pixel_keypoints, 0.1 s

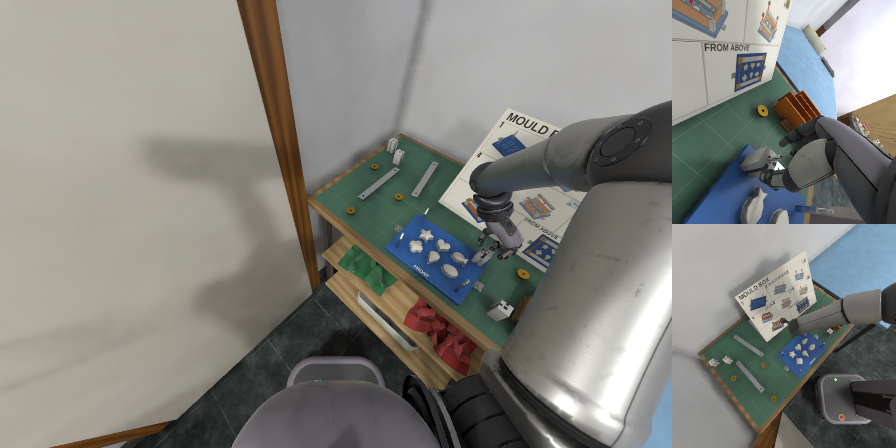R 388 64 560, 0 60 80, 68 59 -44, 25, tips 13 14 105, 13 65 106, 6 37 65, -8 34 55. Base. Head 0 54. Camera 1349, 0 -58 -81

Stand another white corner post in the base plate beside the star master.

R697479438651516454672537446t500499500i500501500m499500498r500500499 B500500500
